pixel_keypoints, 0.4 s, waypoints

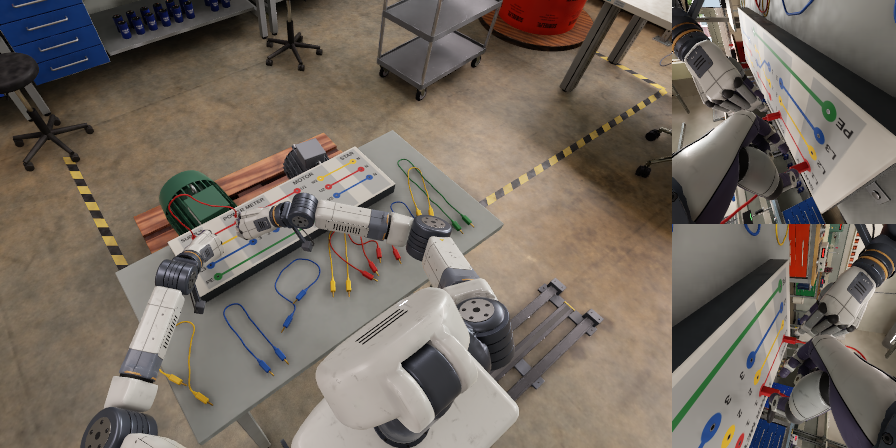R -257 1 1177, -49 -14 86, -80 47 -38, 13, tips 15 27 124, 15 67 125, 7 43 70, -10 41 61, -22 40 55. L -368 64 1125, -53 -12 84, -80 42 -44, 13, tips 15 -27 124, 15 -67 126, 7 -44 70, -10 -41 62, -22 -39 56. Base. Camera 1043, 2 -59 -81

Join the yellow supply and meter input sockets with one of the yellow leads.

R426532409423539424416547426t500500500i500499500m500500504r500500504l501499504 L376571408369583427377575424t500500500i500500500m499500504r500500504l501500503 B500500500
